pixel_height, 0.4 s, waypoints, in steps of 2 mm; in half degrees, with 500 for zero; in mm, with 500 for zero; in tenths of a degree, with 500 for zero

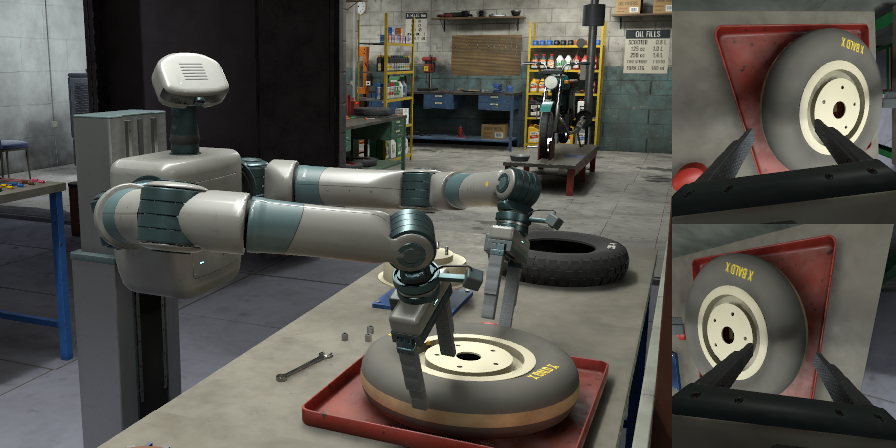R 155 487 1203, 20 92 35, -45 40 -80, 111. L 311 485 1489, -19 92 -35, -44 -40 -80, 110. Base. Camera 1354, 0 20 98, 100 0 0

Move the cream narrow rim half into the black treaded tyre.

R436338460479515517500 L503265482524500487500 B500500500
